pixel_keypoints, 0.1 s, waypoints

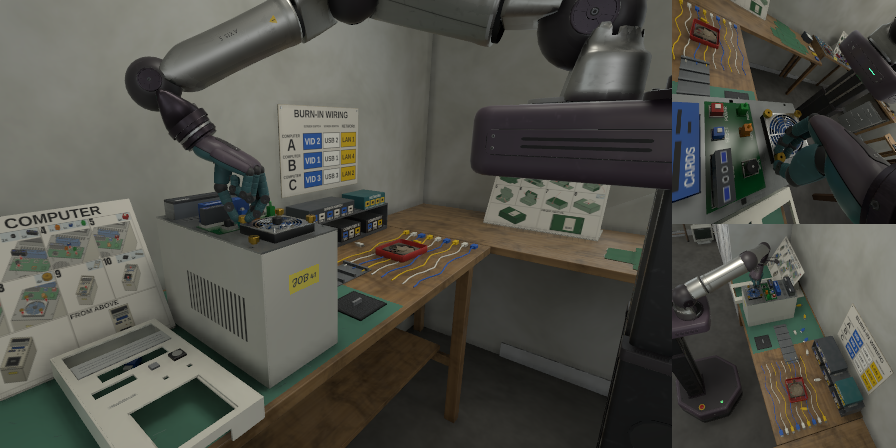R -160 -17 628, 0 96 27, 99 -4 14, 8, tips 14 34 124, 23 56 125, 6 57 125, -10 43 56, -22 42 51. Base. Camera 422, 0 -97 -26

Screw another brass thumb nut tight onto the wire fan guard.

R402378502403484511411485490t502515495i498494497m500498499r500500500l501499501 B500500500
